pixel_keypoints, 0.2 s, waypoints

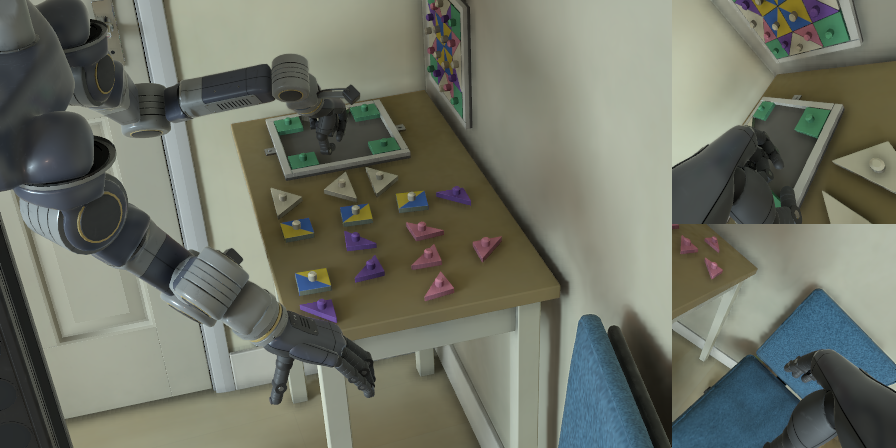R -21 215 1359, 9 84 54, 97 -19 13, 96, tips 15 -12 123, 21 106 124, 4 106 125, -13 107 122, -28 104 102. L -2 -149 1999, 11 81 57, -36 57 -74, 12, tips 18 -28 106, 18 -66 108, 6 -43 74, -10 -40 66, -21 -39 60. Base. Camera 1001, -9 -84 -54

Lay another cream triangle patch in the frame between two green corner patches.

R474634500440755500525728500 L496339473499428472507413475t500500500i500500500m500500499r500500500l500500499 B500500500
